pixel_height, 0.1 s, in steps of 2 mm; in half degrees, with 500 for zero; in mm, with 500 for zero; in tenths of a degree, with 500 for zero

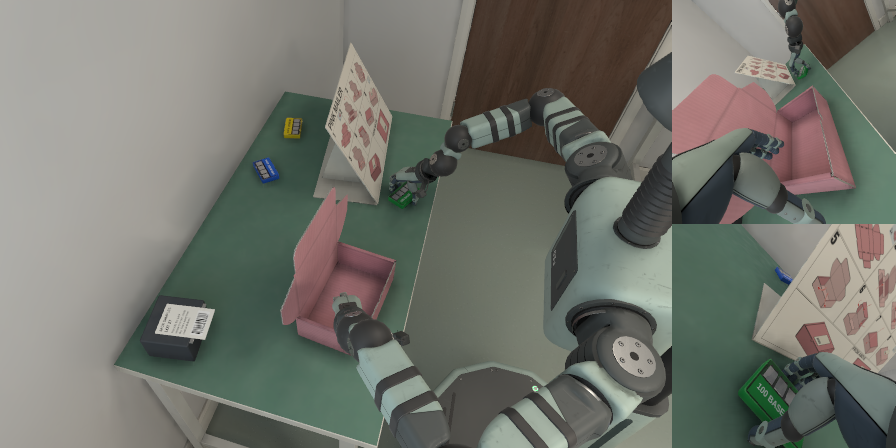R 197 1038 1001, 0 100 -1, -74 0 67, 66, tips 13 -2 104, 18 75 105, 3 79 105, -11 72 102. L 31 901 498, -1 100 6, 15 6 -99, 81, tips 13 11 103, 17 -89 104, 3 -90 105, -10 -90 103. Base. Camera 1830, 0 76 65, 100 0 0

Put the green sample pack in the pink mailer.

R403195394499500499491t500505500i500497500m500494501r500496500 L351324464500500500499t500501500i500500500m500500500r500500500 B500500500
